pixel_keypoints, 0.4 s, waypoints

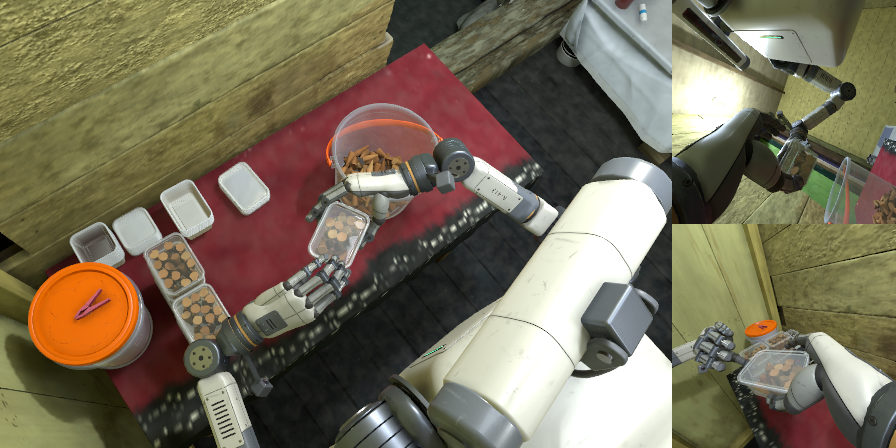R 11 13 928, -47 83 29, -88 -45 -13, 70, tips 16 10 124, 22 107 122, 3 84 127, -13 80 121, -27 83 109. L -21 83 886, 50 -63 60, -69 13 71, 76, tips 15 -2 124, 21 -92 125, 4 -92 125, -12 -93 122, -28 -94 107. Camera 1149, 9 -36 -93

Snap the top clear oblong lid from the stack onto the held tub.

R539419499525524498486494501t498510499i500500500m500495499r500496500l500500500 L447665529473584521501569504t500500500i500500501m500501500r500499500l500500500
